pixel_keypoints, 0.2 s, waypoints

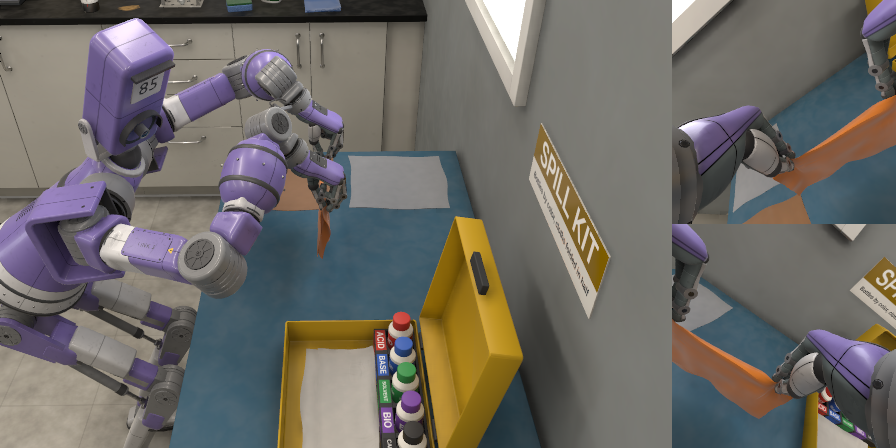R -19 -42 1394, 3 78 63, 100 -3 -1, 0, tips 14 40 125, 25 49 125, 8 53 126, -10 43 55. L -21 -154 1535, 1 79 62, -100 2 0, 0, tips 15 -37 125, 23 -48 125, 5 -48 126, -10 -43 56. Base. Camera 1838, 0 -78 -62

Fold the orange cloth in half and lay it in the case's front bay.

R466390495463463495474463495t504526489i496489495m498488493r500499501 L469323494465393495476393495t502475490i497511495m500512493r500500500 B500500500
